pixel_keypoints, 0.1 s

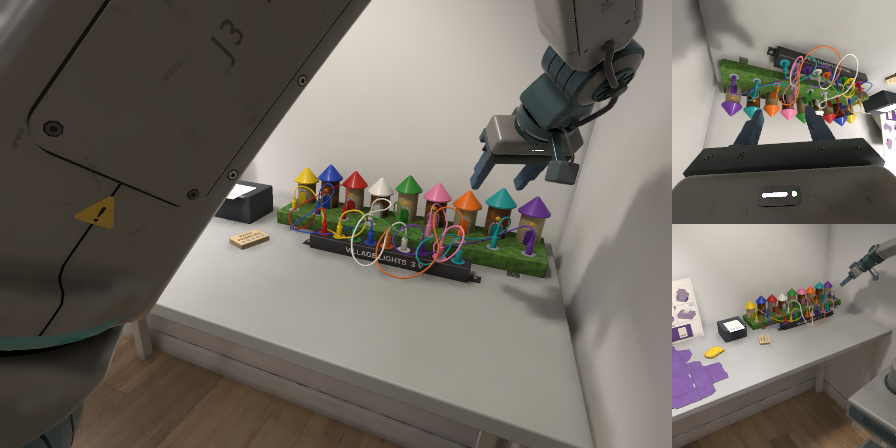R 253 -67 592, -4 46 89, -100 -1 -4, 60. Base. Camera 1228, 3 -92 -38

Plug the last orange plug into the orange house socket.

R702352486686433489636431488 B500500500
